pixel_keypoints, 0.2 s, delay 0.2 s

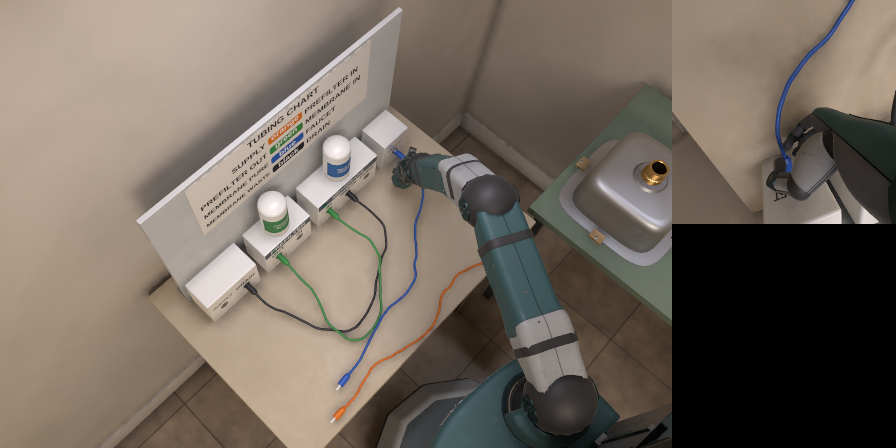R 181 -171 1690, 8 -64 77, -37 70 62, 9, tips 18 30 106, 18 64 108, 7 43 73. Camera 2287, 1 -42 -91

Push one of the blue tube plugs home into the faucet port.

R569443500571398501567407498t499502500i500497500m500500501
